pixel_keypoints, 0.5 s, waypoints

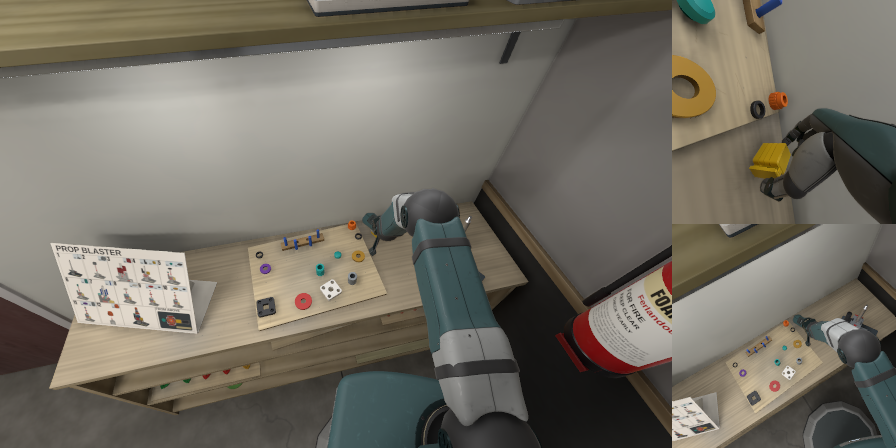R 160 19 1124, 40 30 87, -61 -62 50, 38, tips 15 10 124, 15 83 126, 6 43 74. Base. Head 11 51. Camera 927, 0 -63 -78

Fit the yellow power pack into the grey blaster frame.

R531491500544511502536500497t500506501i500493500m500500499 B500500500
